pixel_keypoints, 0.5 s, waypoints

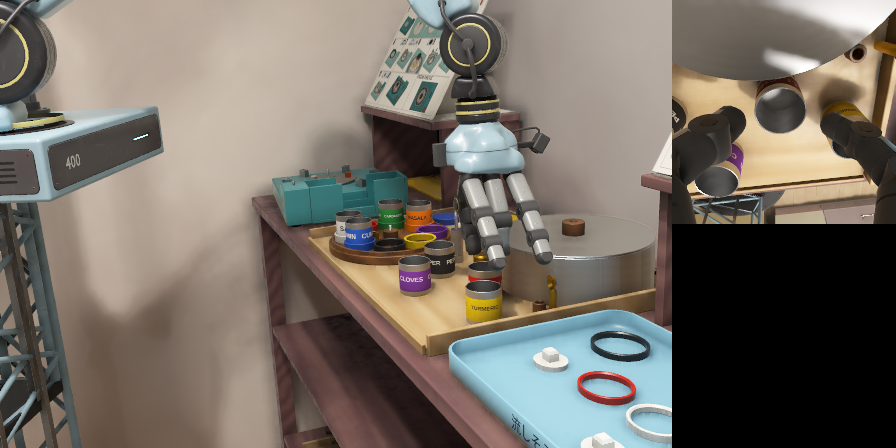R 209 32 1032, 9 98 20, 17 18 -97, 59, tips 0 -43 176, 30 124 157, 0 40 178, -30 125 157. Camera 402, -7 -96 -26

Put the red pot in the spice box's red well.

R642432507637548505656566510t500502500i500500500m500499500r500500500
